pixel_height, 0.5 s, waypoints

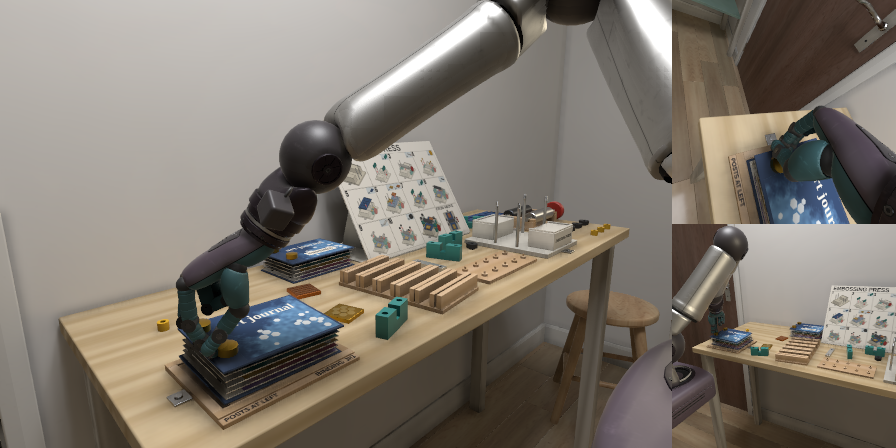R -138 230 443, -1 100 0, -100 -1 3, 0, tips 29 55 116, 21 53 123, 8 55 123, -10 43 56, -22 42 51. Base. Camera 298, -1 21 98, 100 3 0

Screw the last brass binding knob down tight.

R218344068500500500500t492515489i498483493m497484492r500500500l500500500 B500500500
